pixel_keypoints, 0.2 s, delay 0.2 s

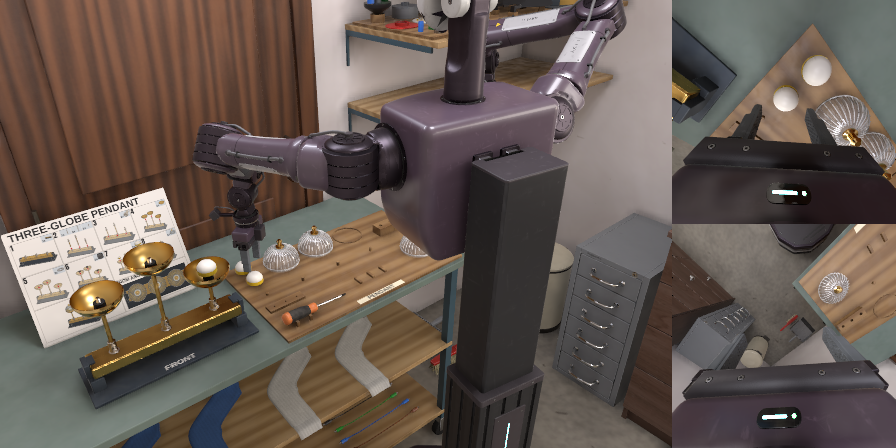R 412 -250 1564, 10 89 45, -99 7 9, 110. L -235 103 1552, 4 87 49, 23 -48 84, 62. Base. Camera 933, -4 -87 -49

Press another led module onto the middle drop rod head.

R645304500667364500621369500 L412501504422545504411569504 B500500500
